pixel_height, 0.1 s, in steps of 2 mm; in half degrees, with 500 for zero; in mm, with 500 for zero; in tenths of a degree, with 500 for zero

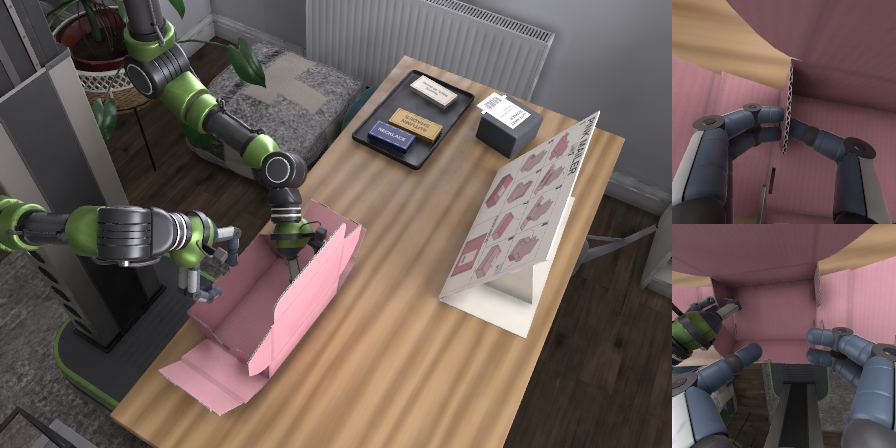R -168 908 552, 36 93 -6, -52 15 -84, 43, tips 0 -30 129, 12 30 131, -12 30 131. L -2 1063 655, 48 83 -30, -49 -4 -87, 0, tips 0 7 129, 12 -7 130, -12 -8 130. Base. Camera 1900, 3 80 60, 100 -3 0

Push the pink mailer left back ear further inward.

R218290475513498507504t500498500i500502500m500502500 L317276417500500501500t500486490i500511495m500515488 B500500500
